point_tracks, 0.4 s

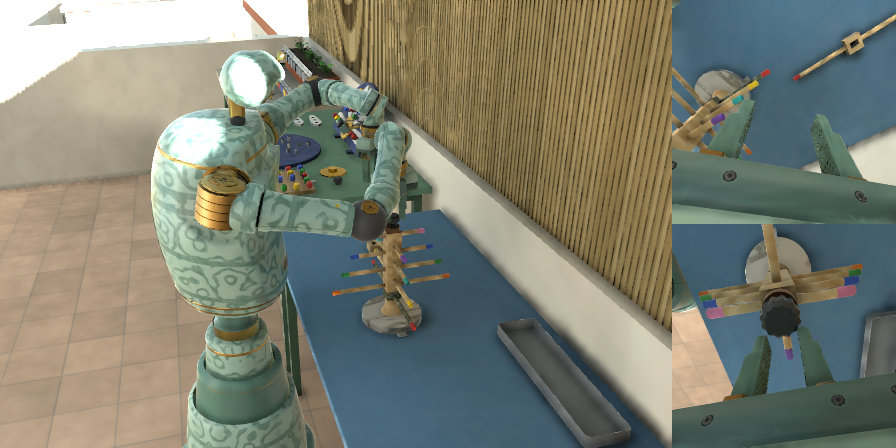R 155 -22 1698, 6 90 43, 95 -19 25, 28. L 106 -145 1904, 2 90 44, 52 -38 76, 58. Base. Camera 1058, -3 -90 -44
0: (393.0, 171.9, 1.646)
1: (385.5, 216.4, 1.692)
2: (402.7, 213.0, 1.704)
10: (371.6, 134.3, 1.851)
11: (377.5, 169.3, 1.934)
12: (364.7, 177.8, 1.874)
base: (0.000, 0.000, 0.000)

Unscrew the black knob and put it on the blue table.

0: (390.3, 169.5, 1.654)
1: (387.4, 212.9, 1.703)
2: (394.2, 211.4, 1.709)
10: (367.6, 132.1, 1.858)
11: (373.8, 167.0, 1.940)
12: (361.1, 175.5, 1.881)
base: (-0.001, -0.002, 0.001)
